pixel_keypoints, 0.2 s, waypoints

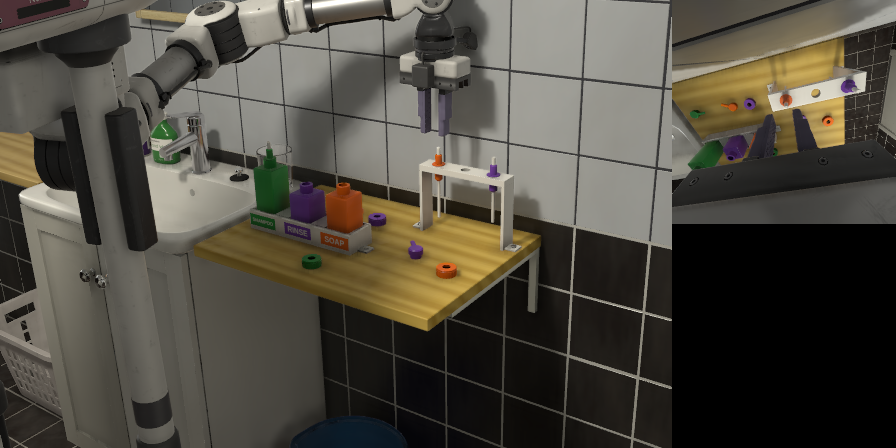R 167 -164 1540, 5 92 38, 78 21 -60, 25. Base. Camera 1363, -5 -92 -39

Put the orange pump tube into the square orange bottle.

R600258502589359502611365502 B500500500
